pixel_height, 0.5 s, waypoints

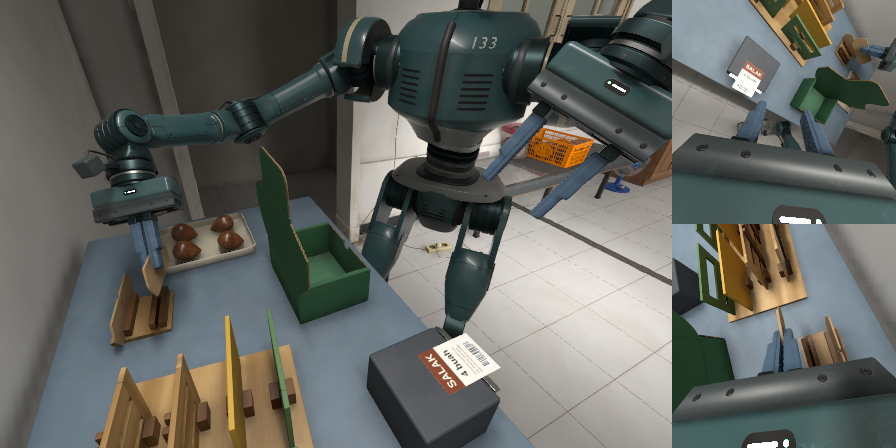R -278 308 389, 27 77 -58, -95 12 -27, 2. L 187 141 302, -51 86 2, -64 -40 65, 48. Base. Camera 444, 0 52 85, 100 0 0

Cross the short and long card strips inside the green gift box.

R185200258489528445498 L466144339547480551500 B500500500
